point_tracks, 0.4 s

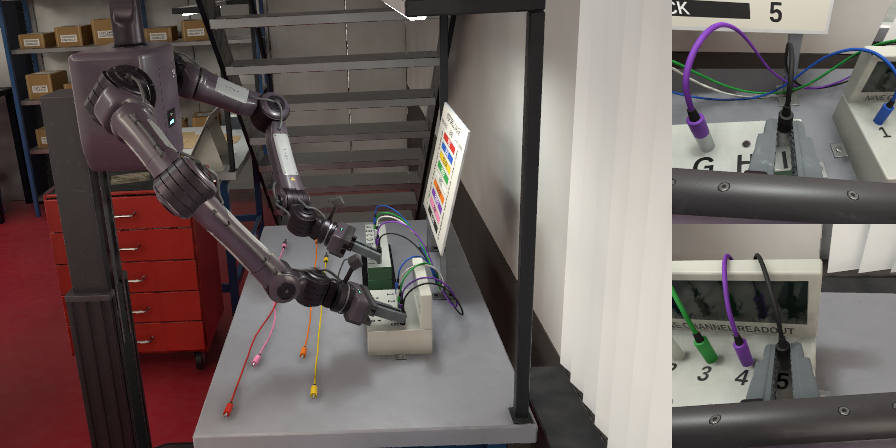R 137 199 1583, 91 32 26, 17 30 -94, 12. L 102 78 1864, 91 41 -4, -18 32 -93, 12. Base. Camera 1630, -5 -95 -32
0: (348.0, 298.4, 1.551)
1: (396.2, 311.3, 1.598)
2: (399.9, 317.5, 1.568)
10: (332.3, 234.0, 1.868)
11: (374.1, 255.7, 1.849)
12: (375.7, 251.2, 1.879)
base: (0.000, 0.000, 0.000)

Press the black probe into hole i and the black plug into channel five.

0: (347.7, 299.0, 1.551)
1: (395.1, 310.6, 1.605)
2: (400.4, 319.7, 1.561)
10: (332.5, 234.6, 1.870)
11: (373.9, 257.3, 1.843)
12: (376.3, 250.7, 1.887)
